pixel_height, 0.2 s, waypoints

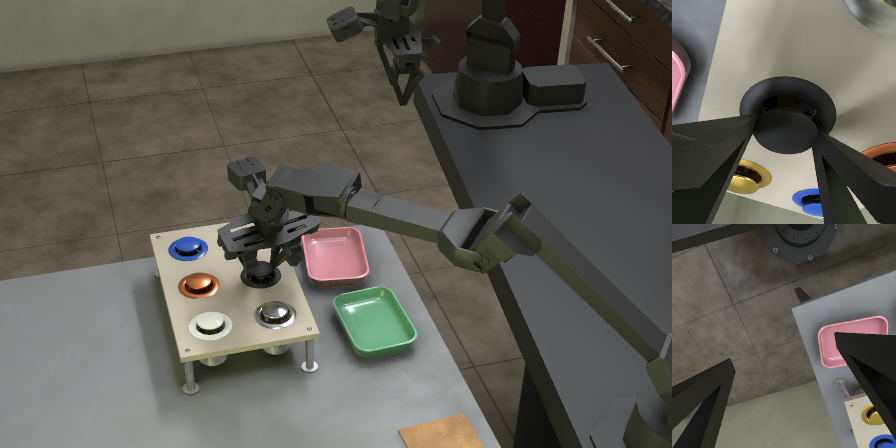R 109 875 1600, -1 100 1, 18 1 -98, 66. L -101 1036 1338, -19 93 32, -86 0 -50, 37. Camera 1131, 1 58 81, 100 -1 0

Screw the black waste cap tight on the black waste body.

R396088256500500500500 L260265095515538505490
